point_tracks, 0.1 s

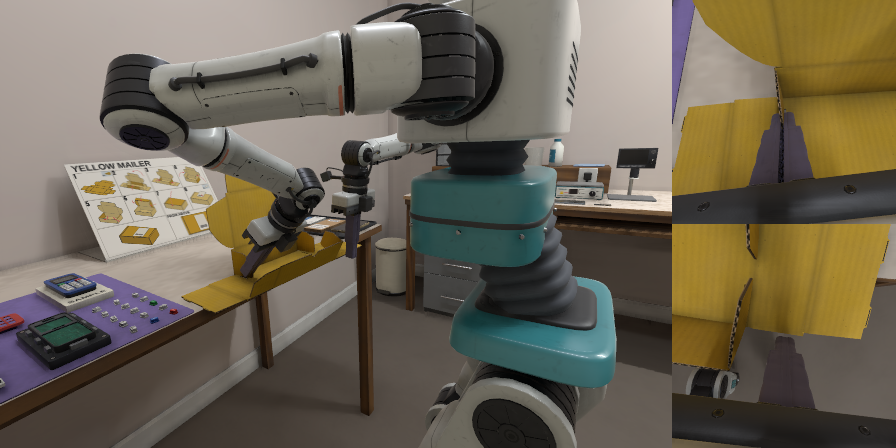R 40 76 913, -4 96 29, 61 -21 77, 0. L -197 102 780, -54 65 54, 55 -22 81, 2. Base. Camera 300, -4 -97 -23
0: (352.7, 207.9, 0.878)
1: (348.0, 252.9, 0.906)
2: (352.4, 250.8, 0.921)
10: (270.9, 234.7, 0.715)
11: (251.1, 266.7, 0.788)
12: (243.9, 269.8, 0.771)
base: (0.000, 0.000, 0.000)

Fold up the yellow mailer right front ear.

0: (349.8, 207.7, 0.886)
1: (345.2, 252.3, 0.913)
2: (349.3, 250.2, 0.929)
10: (270.4, 235.7, 0.715)
11: (250.9, 268.2, 0.787)
12: (244.1, 271.2, 0.771)
